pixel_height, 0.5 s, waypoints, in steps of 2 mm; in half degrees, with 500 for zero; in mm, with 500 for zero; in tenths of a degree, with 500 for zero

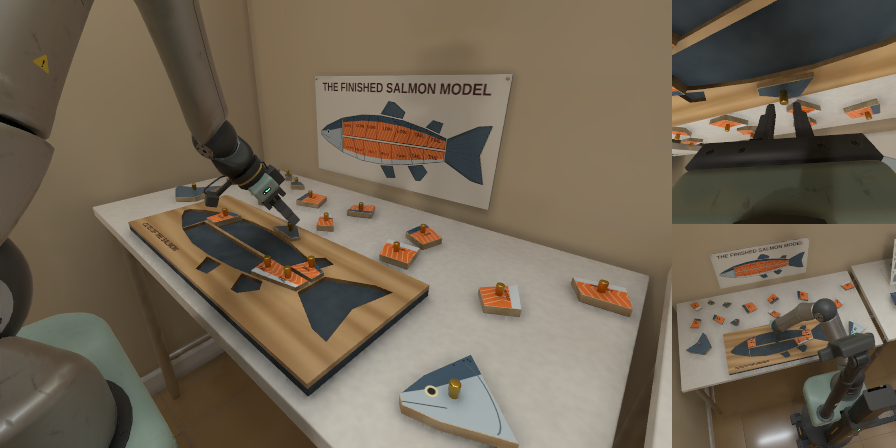R -106 286 669, 50 82 29, -49 0 87, 25. Base. Camera 1172, -1 42 91, 100 2 0

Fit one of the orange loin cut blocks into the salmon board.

R332205453493543522507
